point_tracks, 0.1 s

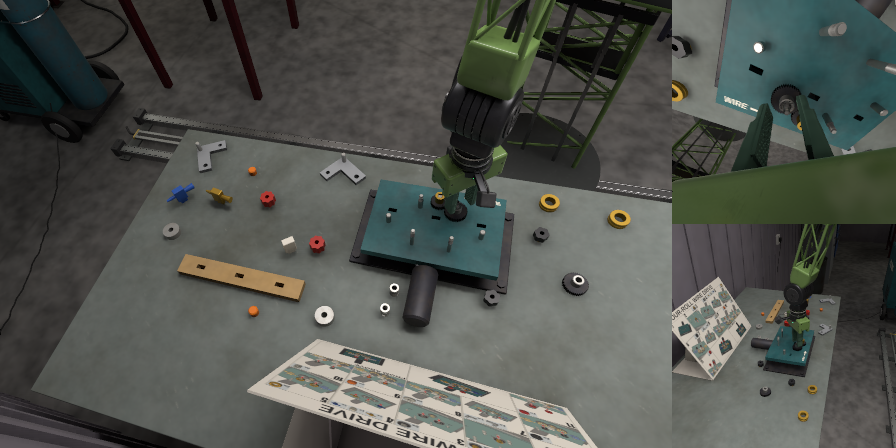R 232 -35 845, 10 53 84, -91 40 -14, 32. Base. Camera 1648, -10 -53 -84
0: (468.0, 163.1, 0.745)
1: (470.5, 199.0, 0.849)
2: (446.5, 209.7, 0.842)
base: (0.000, 0.000, 0.000)

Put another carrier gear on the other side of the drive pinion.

0: (494.7, 161.7, 0.706)
1: (493.8, 199.3, 0.810)
2: (468.8, 210.7, 0.803)
